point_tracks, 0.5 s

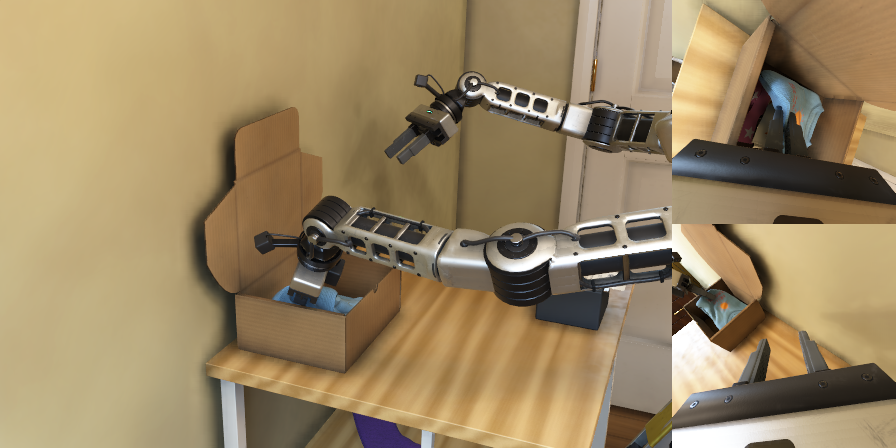R 126 -143 1652, -74 66 -13, -42 -30 85, 41. L -55 116 1328, -22 57 79, 26 -75 61, 5. Base. Camera 652, 0 -94 -34
0: (438.8, 115.6, 1.669)
1: (403.9, 156.6, 1.626)
2: (389.3, 149.8, 1.679)
10: (316.0, 254.3, 1.233)
11: (303.4, 287.3, 1.336)
12: (299.2, 299.5, 1.320)
base: (0.000, 0.000, 0.000)

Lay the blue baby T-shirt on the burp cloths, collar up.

0: (438.9, 115.5, 1.668)
1: (403.9, 156.5, 1.626)
2: (389.3, 149.7, 1.678)
10: (316.9, 258.1, 1.239)
11: (304.2, 295.3, 1.337)
12: (299.4, 306.0, 1.322)
base: (0.000, 0.000, -0.001)
